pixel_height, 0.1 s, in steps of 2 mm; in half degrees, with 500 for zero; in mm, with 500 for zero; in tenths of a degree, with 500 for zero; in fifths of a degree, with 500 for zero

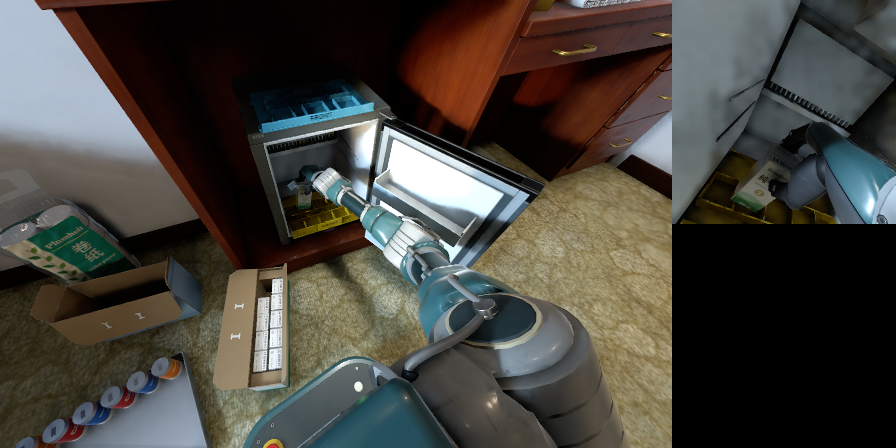R -117 630 671, -28 92 26, -25 -33 91, 35, tips 16 21 124, 24 71 125, 7 71 125, -10 43 56, -22 42 51. Base. Head -32 52. Camera 939, 0 79 61, 100 0 0

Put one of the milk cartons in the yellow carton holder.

R300186153500500500486t504539485i498481495m499483494r500500500l501499501 B500500500 E501500
